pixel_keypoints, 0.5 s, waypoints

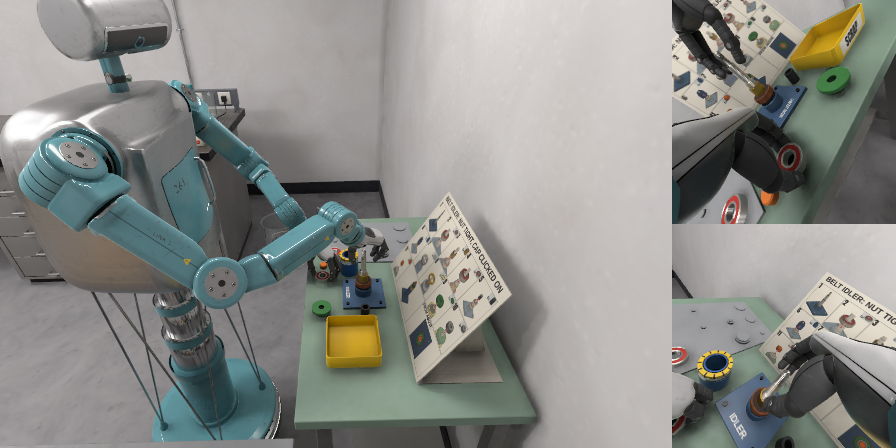R 76 91 973, -8 69 72, 92 -23 32, 46, tips 15 16 125, 21 77 125, 4 77 125. L -41 157 1102, 2 85 53, -93 -18 33, 40, tips 15 -18 124, 22 -74 125, 4 -73 125. Base. Camera 1552, -3 -85 -53

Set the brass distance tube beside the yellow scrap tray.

R532534535515579531538569533t500500500i500501500 L484527500479572498493577502t501481496i499513497m500507498 B500500500
